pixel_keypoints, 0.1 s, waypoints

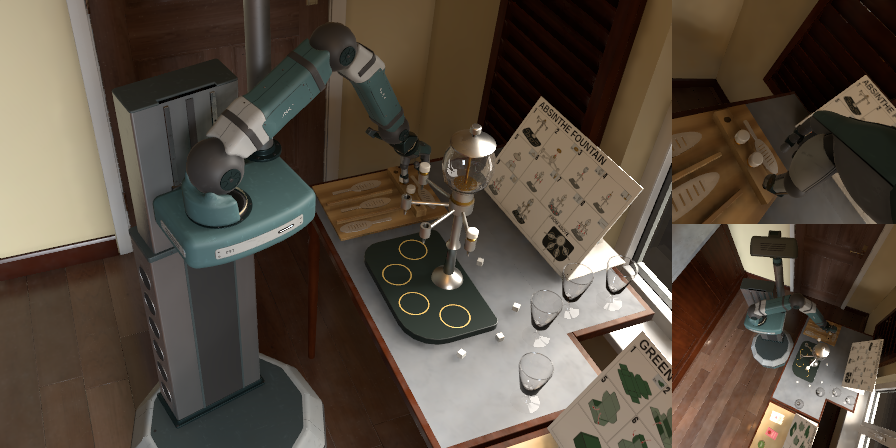R 208 -132 2086, -4 74 67, 76 -41 50, 25, tips 15 19 124, 15 74 125, 7 43 74. Base. Camera 1415, 4 -74 -67

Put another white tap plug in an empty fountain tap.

R580375516568434515582422517t500500500i500500500m500500499
